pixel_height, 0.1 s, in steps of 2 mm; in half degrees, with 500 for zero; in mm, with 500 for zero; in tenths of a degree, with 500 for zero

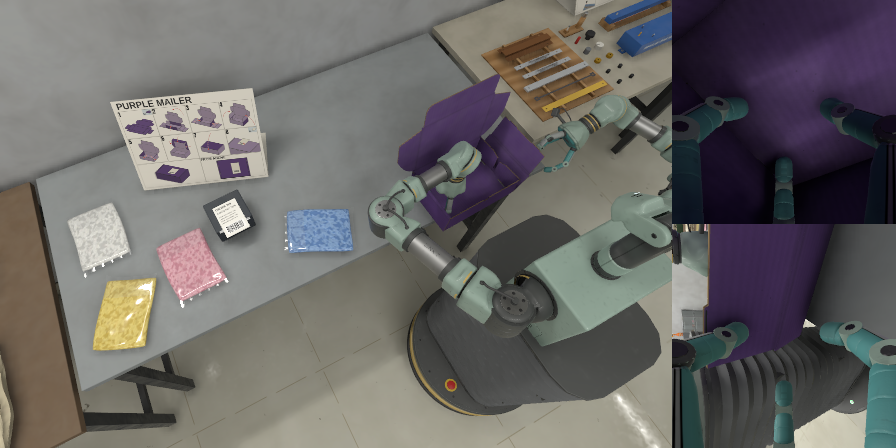R 654 1071 752, -75 55 -36, 59 81 1, 72, tips 0 -44 146, 38 22 146, -38 22 147. L 350 1160 645, -1 100 0, 87 1 50, 72, tips 0 44 147, 38 -22 147, -38 -22 147. Base. Camera 1978, 0 90 43, 100 0 0

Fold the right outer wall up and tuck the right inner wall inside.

R527154458523478499501t500498500i500500500m499500500 L440201403501500499501t500500500i501501501m501501501 B500500500
